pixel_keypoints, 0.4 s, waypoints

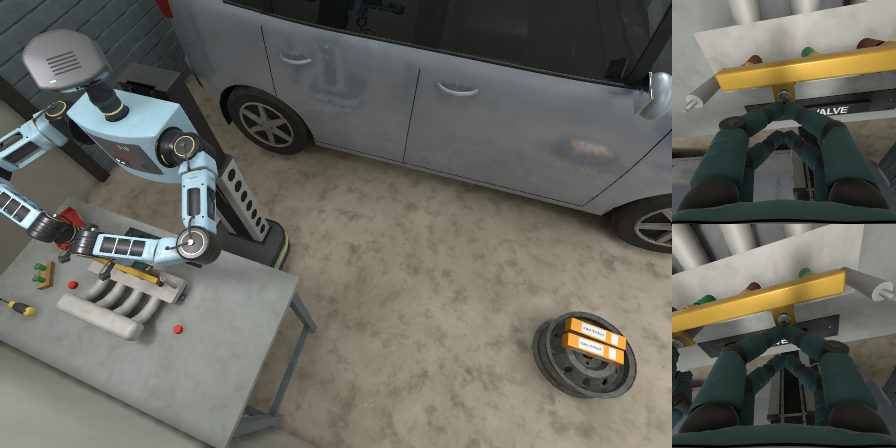R -775 78 1135, 17 31 94, -83 -46 31, 0, tips 18 -6 131, 19 6 131, -19 6 130, -19 -6 131. L -634 120 1103, 16 30 94, -88 -40 27, 0, tips 19 6 131, 19 -6 131, -19 -6 131, -19 6 131. Base. Camera 1950, -6 -47 -88

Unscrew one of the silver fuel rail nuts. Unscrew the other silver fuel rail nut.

R244516503274543491278535494t500503499i500495498m500495498r500505498 L282537503312555494311563490t500496499i500505498m500505498r500495498 B500500500
